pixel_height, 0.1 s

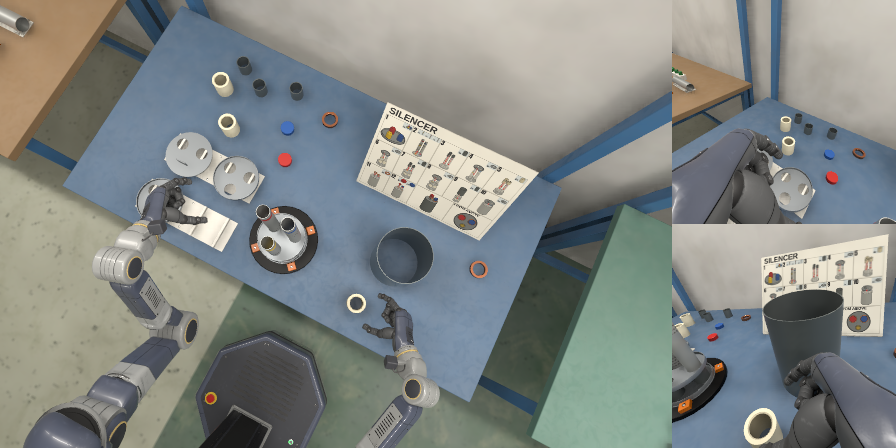R 113 1134 -32, -64 69 33, 46 0 89, 51, tips 15 2 125, 15 91 126, 6 44 74, -10 40 66, -21 39 60. L -322 939 227, 58 77 26, 41 0 -91, 58, tips 15 3 124, 15 -96 125, 6 -43 74, -10 -40 66, -21 -39 59. Base. Camera 1260, 1 98 18, 100 -1 0

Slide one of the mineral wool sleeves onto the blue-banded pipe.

R374311101500500500501t500500500i500500500m500500500r500500500l500500500 L189198335500493499499t500500500m500500500r500500500l499500499 B500500500
